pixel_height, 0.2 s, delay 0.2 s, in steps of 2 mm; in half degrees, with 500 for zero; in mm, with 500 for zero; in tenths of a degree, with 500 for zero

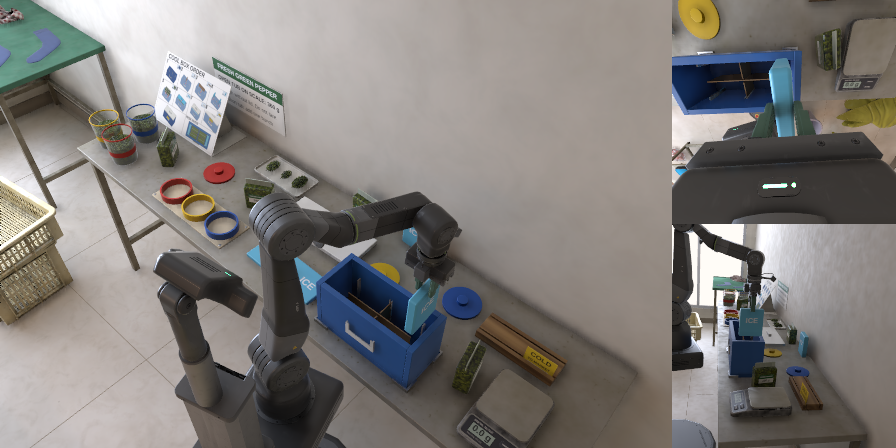R 219 1119 882, 0 100 1, 76 0 -65, 28. Base. Camera 2261, 0 71 70, 100 0 0

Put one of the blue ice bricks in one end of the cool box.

R425291571499505500473 B500500500
